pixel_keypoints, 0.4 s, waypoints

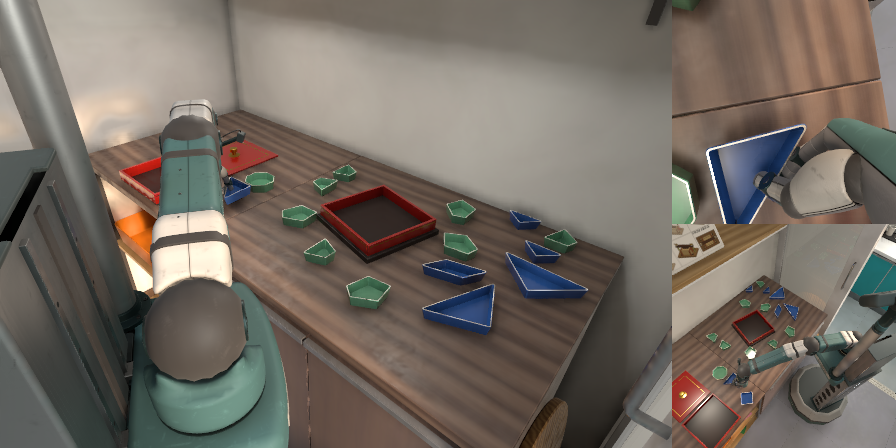R -321 -108 1226, 4 15 99, -15 98 -14, 0, tips 36 50 120, 21 49 122, 5 41 64. Base. Camera 640, 1 -83 -56

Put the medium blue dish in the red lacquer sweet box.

R384393450404411453401421453t490508498i499494498m500500500 B500500500
